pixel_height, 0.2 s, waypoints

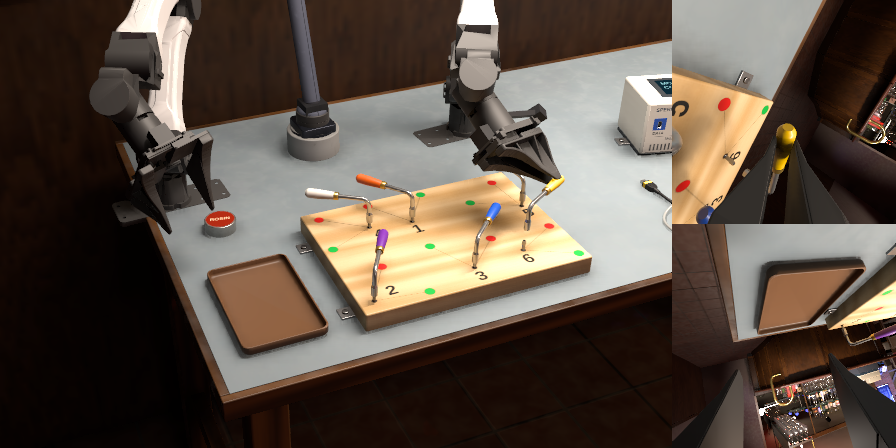R -230 760 1176, 58 60 -55, 74 -10 67, 75. L 331 758 1275, 50 55 -66, 44 -83 -36, 14. Camera 877, -1 55 83, 100 1 0

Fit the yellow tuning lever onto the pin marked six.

L550178113500500500490
